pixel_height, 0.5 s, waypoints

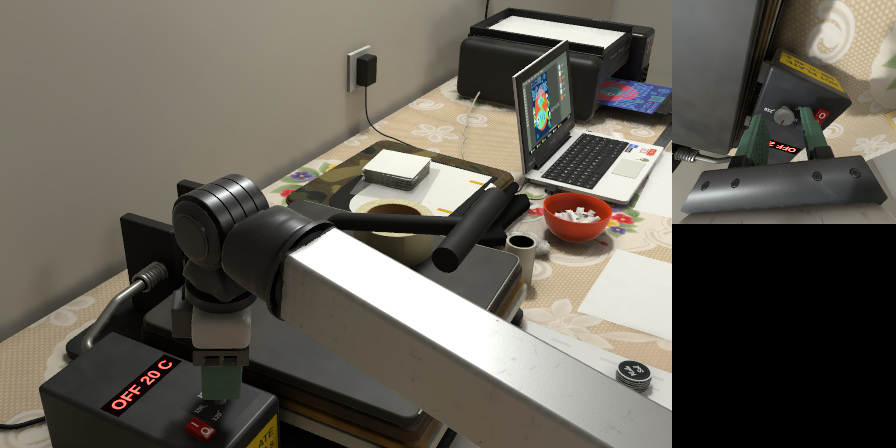R -117 519 627, -8 99 7, 10 8 -99, 40. Camera 657, 0 48 88, 100 0 0

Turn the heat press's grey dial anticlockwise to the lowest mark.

R220384118
